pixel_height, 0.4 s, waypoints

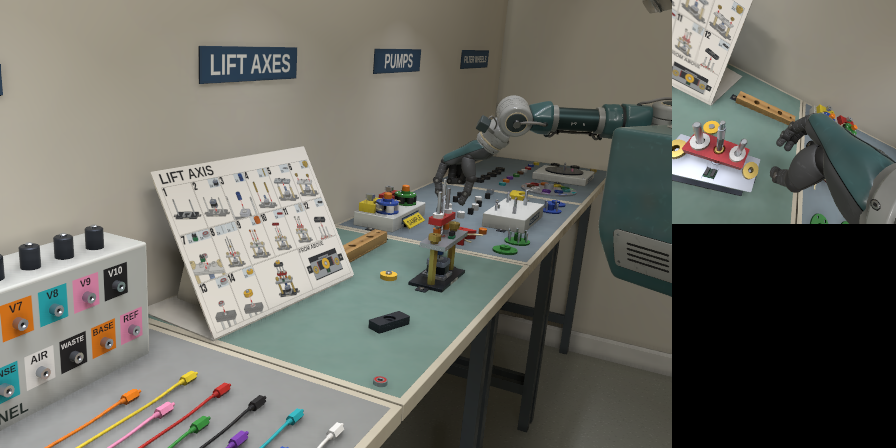R 279 339 1467, -9 99 -11, -78 0 62, 32, tips 15 23 125, 24 70 126, 7 70 125, -10 41 66, -22 39 59. Base. Camera 504, 1 27 96, 100 -5 0

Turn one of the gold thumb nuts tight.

R455208147500482499500t500500500m499500500r500500500l500501500 B500500500
